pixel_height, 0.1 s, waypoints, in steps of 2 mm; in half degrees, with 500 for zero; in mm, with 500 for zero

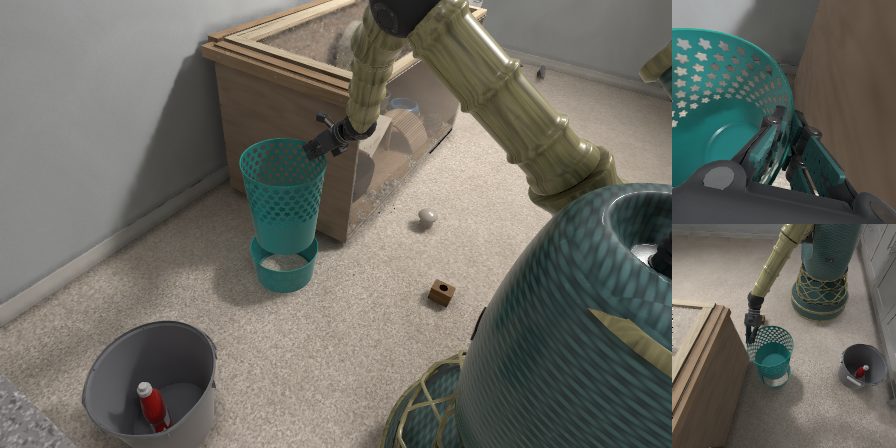R -27 680 1079, -56 70 45, 68 7 73, 7. Camera 1161, 5 67 74, 100 -7 0

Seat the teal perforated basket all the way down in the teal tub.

R309157224499501500493
